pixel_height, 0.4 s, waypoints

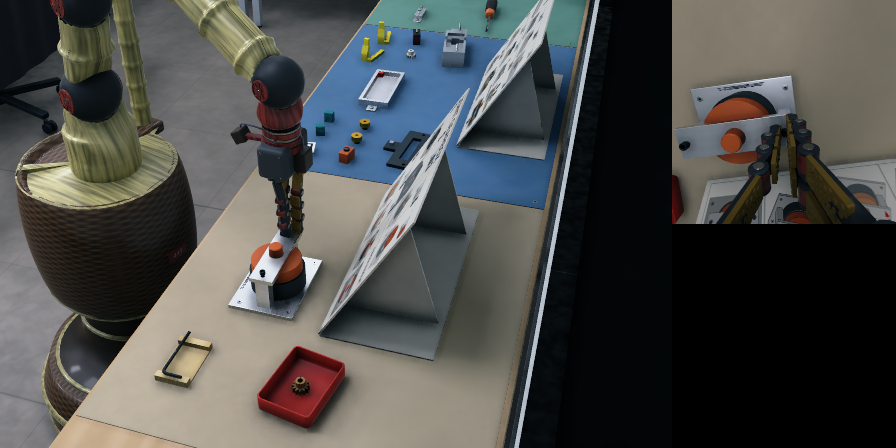R -101 842 1121, 0 100 0, 40 0 92, 6. Base. Camera 933, -1 60 80, 100 2 0

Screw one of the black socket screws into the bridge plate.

R286223092500614501498 B500500500
